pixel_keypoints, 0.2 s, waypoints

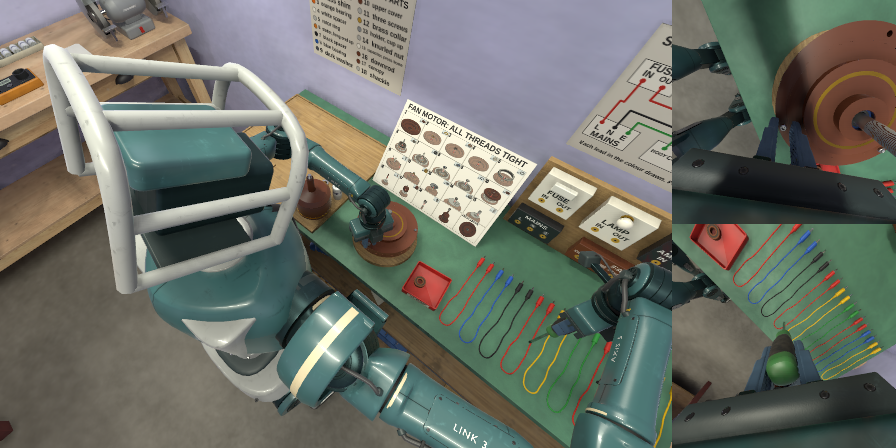R 459 201 629, 3 52 85, 94 -31 16, 29. L 98 53 943, 3 52 86, 94 -31 15, 17. Base. Camera 928, -3 -52 -85

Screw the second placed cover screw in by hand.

R772623500725652503734647496 L535494500537526495528524504 B499500500
